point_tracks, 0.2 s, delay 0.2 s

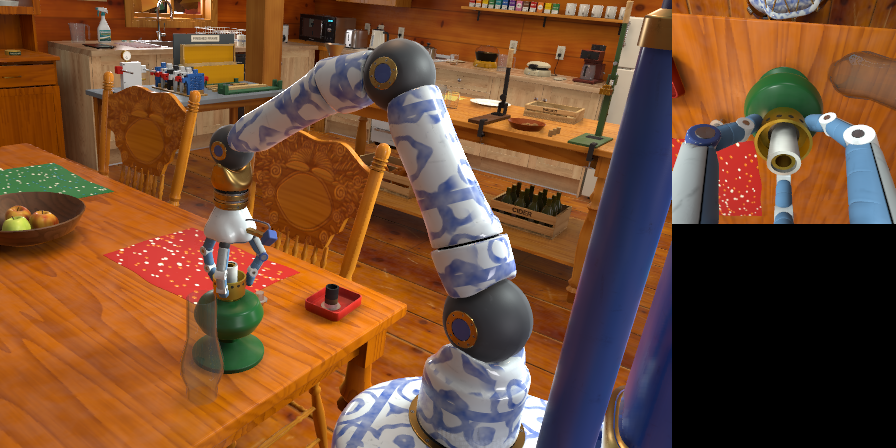R -195 104 1059, -9 92 37, -90 8 -42, 53, tips 0 -35 146, 30 18 146, -30 17 146. Base. Camera 654, 8 -93 -37
0: (229.6, 219.2, 1.014)
1: (247.6, 277.7, 1.074)
2: (208.2, 282.8, 1.043)
3: (0.000, -0.035, 0.146)
4: (0.030, 0.018, 0.146)
5: (-0.030, 0.017, 0.146)
base: (0.000, 0.000, 0.000)

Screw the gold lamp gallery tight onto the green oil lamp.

0: (229.7, 219.9, 1.014)
1: (242.3, 285.2, 1.048)
2: (215.0, 277.1, 1.068)
3: (0.000, -0.019, 0.141)
4: (0.012, 0.005, 0.139)
5: (-0.011, 0.007, 0.139)
